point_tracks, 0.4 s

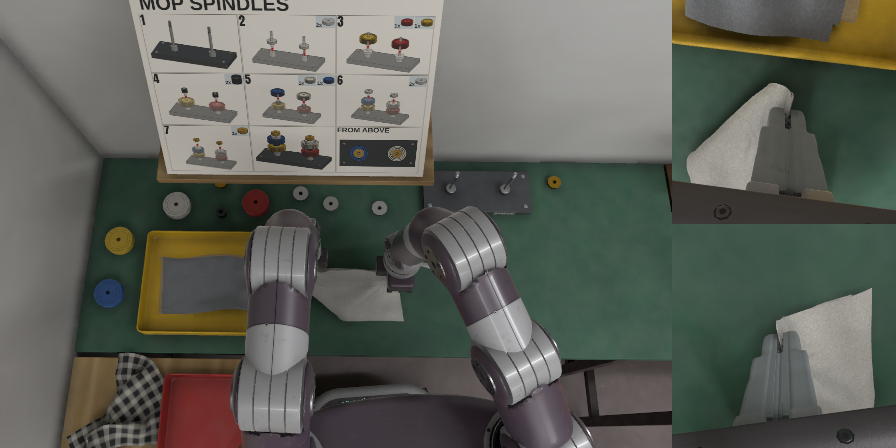R 124 112 1263, 0 32 95, -2 95 -32, 2. L -62 95 1268, 0 33 94, 8 -94 33, 2. Base. Camera 1287, -1 -32 -95
0: (400.2, 262.0, 1.149)
1: (394.5, 271.9, 1.267)
2: (394.7, 282.4, 1.259)
10: (302.1, 252.3, 1.154)
11: (305.7, 263.6, 1.271)
12: (304.7, 273.9, 1.264)
base: (0.000, 0.000, 0.000)

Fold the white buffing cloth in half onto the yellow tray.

0: (401.8, 257.6, 1.121)
1: (396.6, 267.9, 1.238)
2: (395.9, 279.4, 1.231)
10: (300.8, 250.8, 1.128)
11: (304.8, 262.2, 1.246)
12: (303.5, 273.6, 1.238)
